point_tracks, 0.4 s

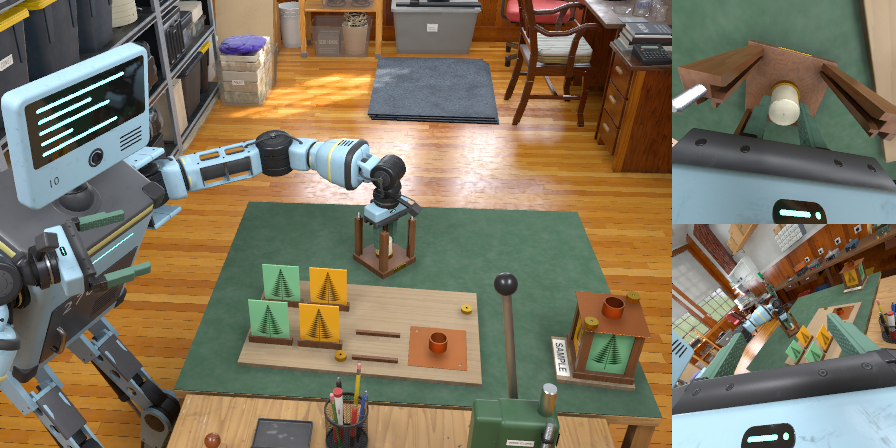R -348 30 1093, 82 -26 50, 52 72 -47, 110. L 127 45 1702, 0 82 57, -78 36 -52, 36. Base. Camera 1028, -2 -84 -54
0: (54.4, 262.1, 1.033)
1: (114.8, 213.8, 1.123)
2: (143.1, 270.0, 1.062)
10: (385.5, 201.6, 1.633)
11: (375.6, 244.0, 1.687)
12: (391.4, 236.0, 1.716)
base: (0.000, 0.000, 0.000)

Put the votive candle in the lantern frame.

10: (385.5, 202.4, 1.634)
11: (373.3, 245.9, 1.684)
12: (393.6, 235.6, 1.722)
